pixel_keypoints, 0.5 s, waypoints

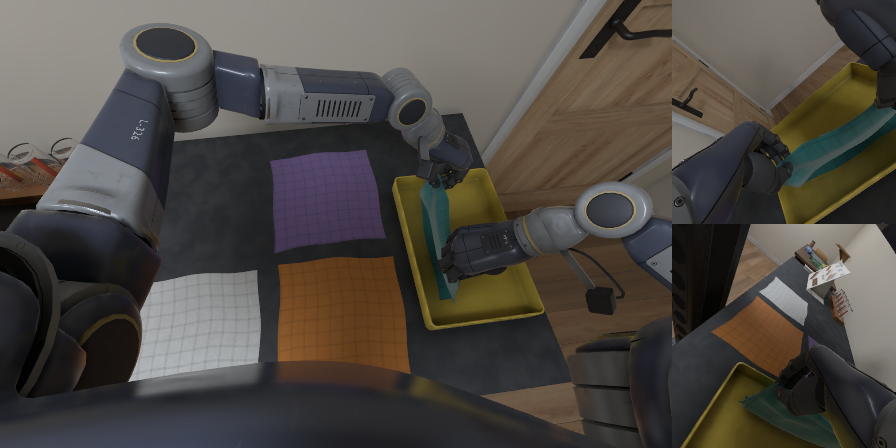R 221 91 541, 0 44 90, -100 5 -2, 0, tips 16 45 122, 21 57 126, 4 55 125, -13 50 122, -28 52 109. L 211 -84 627, 0 44 90, -100 4 -3, 0, tips 17 -45 121, 21 -58 125, 4 -60 124, -12 -55 122, -28 -56 109. Base. Head 6 64. Camera 653, 0 -43 -90

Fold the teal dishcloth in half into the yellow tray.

R652537493628573494614574494t501513494i499488495m500496498r500500500l500500500 L621377493595436494605436494t500491496i499510497m500503499r500499500l500500500 B500500500 E500500
